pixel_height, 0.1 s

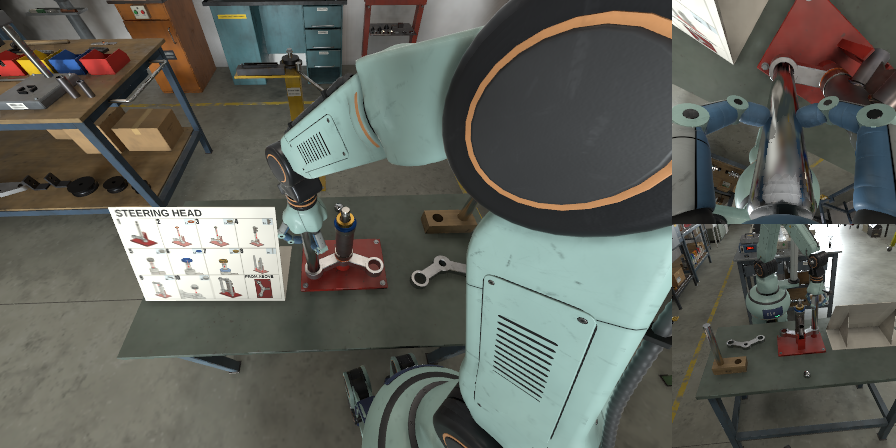R -65 512 320, 1 100 -1, 99 -1 13, 28, tips 0 -22 131, 18 10 131, -20 11 132. Base. Camera 734, 0 81 59, 100 0 0

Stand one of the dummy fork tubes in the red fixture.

R309240222500500500485t500508496i489494493m511493494 B500500500
